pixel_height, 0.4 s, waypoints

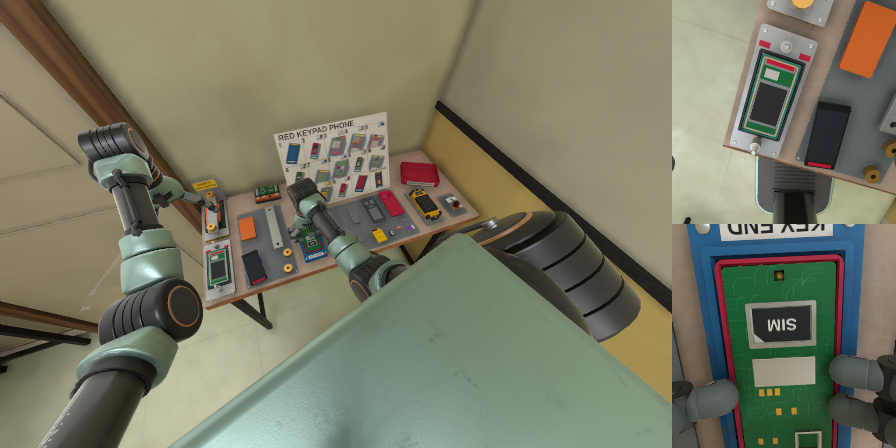R -97 712 436, -1 100 0, -94 -1 -35, 47, tips 0 -33 129, 12 31 131, -12 31 131. L -399 490 346, 0 100 0, 82 0 57, 126, tips 0 75 145, 12 -74 147, -12 -74 147. Base. Head -35 55. Camera 735, 0 82 57, 100 0 0

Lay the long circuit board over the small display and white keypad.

R309234026500500500505t500498500i500504503m500504503 L186220244 B500500500 E501500
